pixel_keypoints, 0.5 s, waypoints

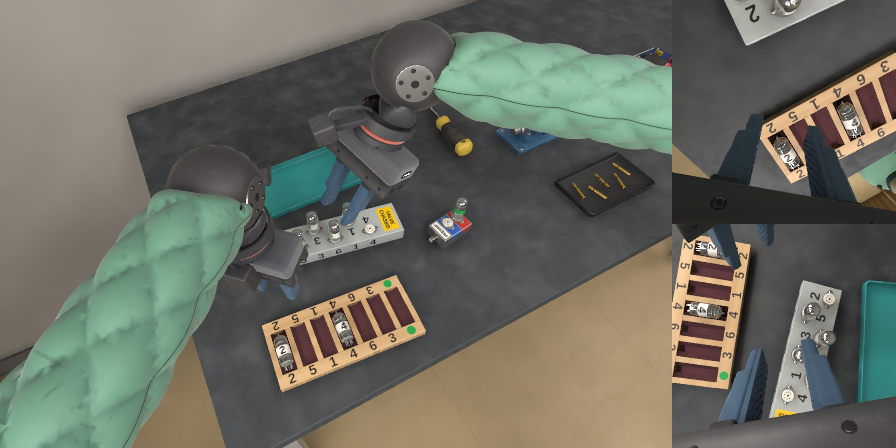R 5 -25 569, -36 66 66, -66 -68 32, 30. L -80 82 564, 15 54 83, 93 21 -31, 36. Camera 1396, -5 -58 -82

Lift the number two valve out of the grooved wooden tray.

R585380506527497461500457417 L424617418462666452424687407
